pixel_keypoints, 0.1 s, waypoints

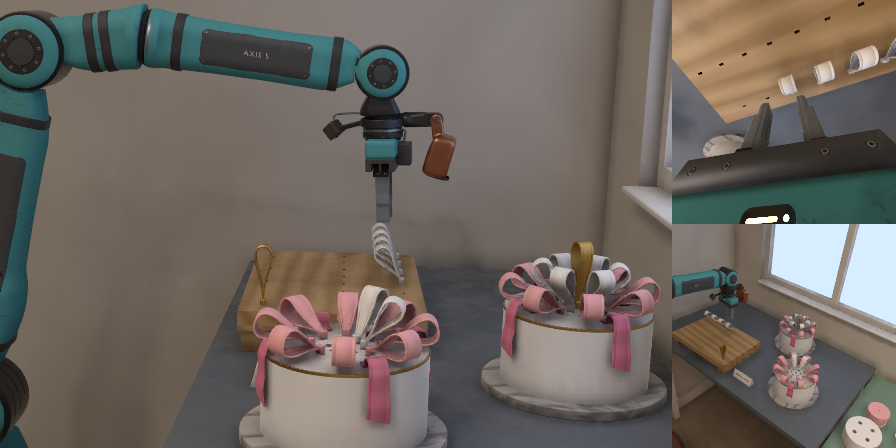R 78 -19 1794, 3 98 18, 14 -19 97, 33. Base. Camera 521, 3 -98 -20

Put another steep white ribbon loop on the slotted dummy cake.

R545394506547509507547499507 B499499500
